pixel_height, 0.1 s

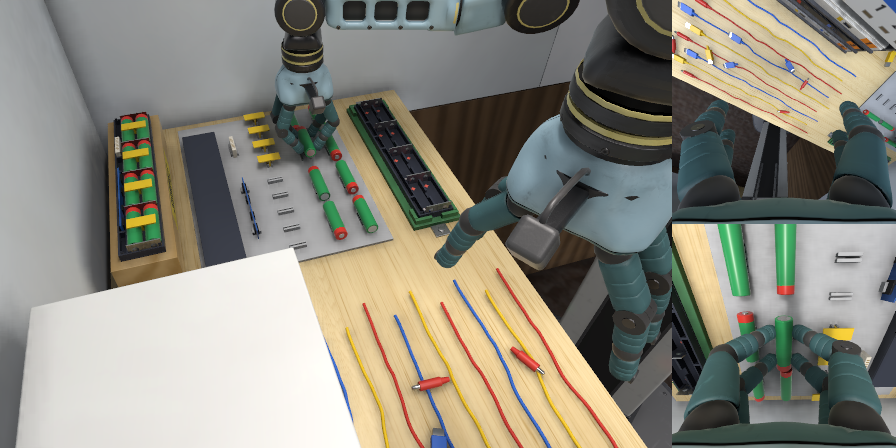R -48 520 685, -1 100 0, -95 -1 -30, 13, tips 19 -15 131, 19 15 131, -19 14 131, -19 -15 131. L 145 293 218, 0 100 0, -73 0 68, 112, tips 19 66 131, 19 -66 131, -19 -66 131, -19 66 131. Base. Camera 561, 0 73 69, 100 0 0

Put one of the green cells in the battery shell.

R327120053498500499487t500507498i500489496m500487495r500513496 L542286268 B500500500
